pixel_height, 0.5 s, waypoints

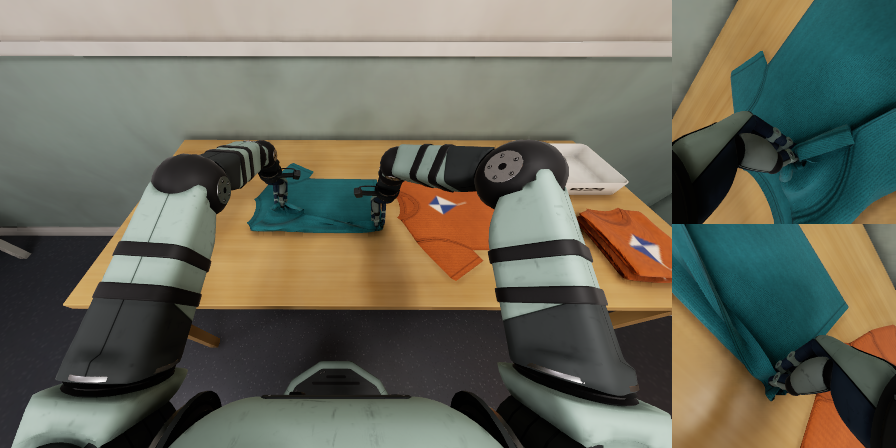R 124 552 433, 0 88 -48, -1 48 88, 0, tips 12 33 105, 18 43 106, 4 43 105, -11 38 102. L -175 546 510, 0 91 -41, 0 -41 -91, 0, tips 12 -33 104, 18 -42 105, 3 -41 106, -10 -38 103. Base. Head 0 52. Camera 583, 0 79 61, 100 0 0

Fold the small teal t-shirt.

R374221030497500500500t507543470i497473484m500487492r500500500 L283202028498500500500t508459471i496527483m502514492r500500500 B500500500
